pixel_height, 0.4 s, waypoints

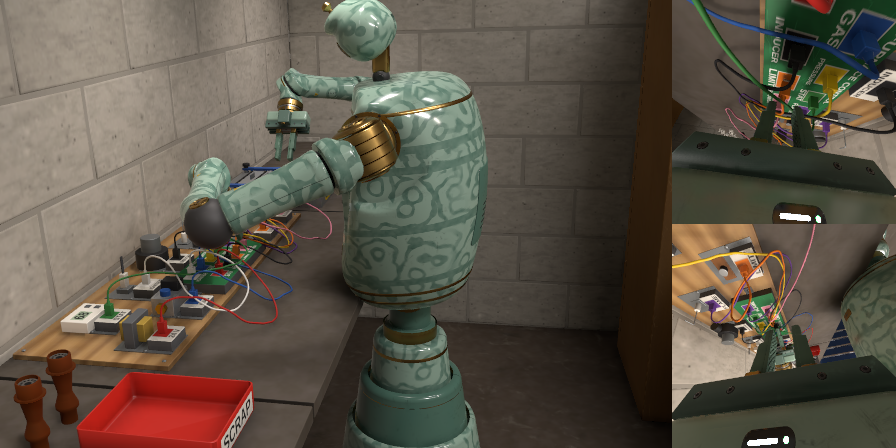R -153 406 1863, -12 81 -57, 97 -1 -22, 23. L -270 545 1642, 10 82 56, -98 -2 21, 23. Base. Camera 641, -1 31 95, 100 4 0

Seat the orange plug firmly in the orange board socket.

R283155235 L233246064500500500501 B500500500
